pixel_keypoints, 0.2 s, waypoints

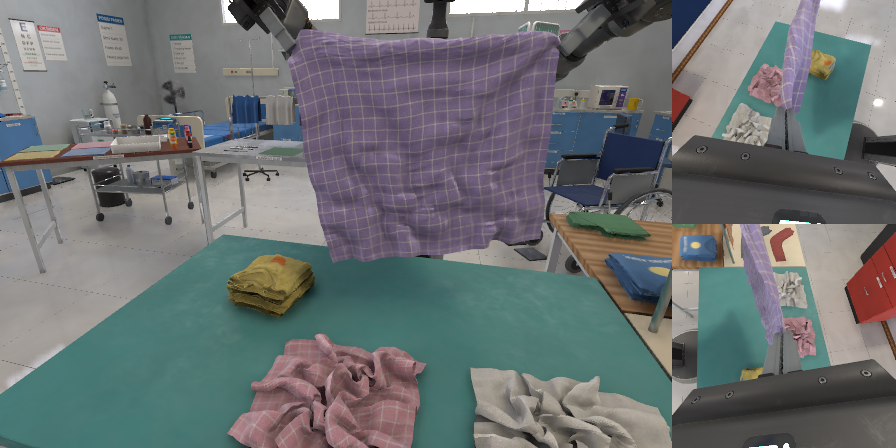R -76 -291 608, 58 81 -9, -24 6 -97, 2. L 344 -265 558, -69 70 16, 6 -18 98, 1. Base. Camera 1277, 0 -93 -37

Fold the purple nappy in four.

R441200520477289514474284523 L809216477743320473750317481 B500500500
